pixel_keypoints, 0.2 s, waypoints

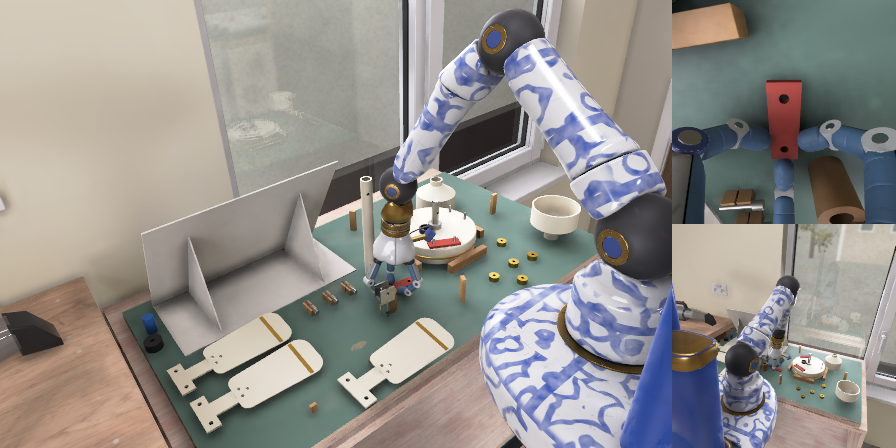R 120 144 1104, 0 87 49, -4 49 -87, 25, tips 0 -21 133, 18 11 132, -16 10 132. Base. Camera 733, -8 -85 -52

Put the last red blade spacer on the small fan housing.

R558518493554583488554594499t500504498i497495498m502499499 B500500500
